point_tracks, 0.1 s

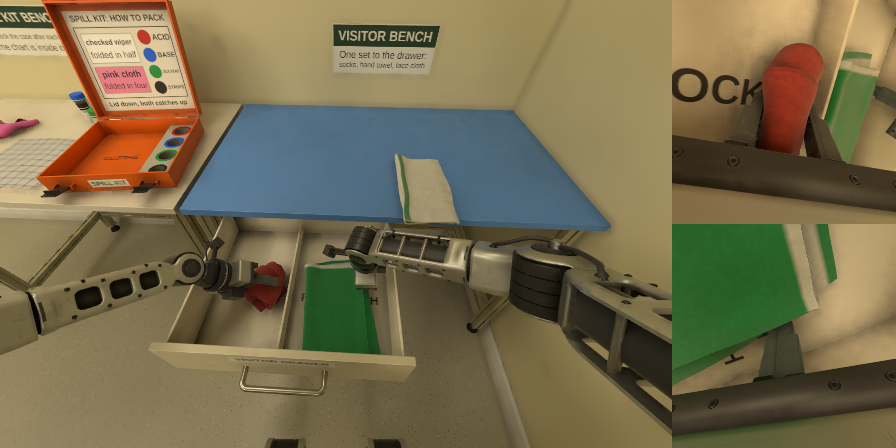R 84 139 704, 15 47 87, 5 -88 47, 0. L -173 151 667, 58 31 76, 81 -36 -47, 38. Base. Head 0 48. Camera 1294, 0 -67 -74
0: (364.7, 259.6, 0.599)
1: (367.0, 279.3, 0.699)
2: (367.0, 272.0, 0.708)
10: (223.0, 275.6, 0.576)
11: (274.1, 280.1, 0.654)
12: (258.0, 286.1, 0.681)
base: (0.000, 0.000, 0.000)
head: (0.000, 0.837)

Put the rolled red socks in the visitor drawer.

0: (364.7, 259.8, 0.600)
1: (367.0, 279.4, 0.699)
2: (367.0, 272.1, 0.709)
10: (225.4, 274.1, 0.572)
11: (279.4, 277.7, 0.644)
12: (257.6, 285.9, 0.681)
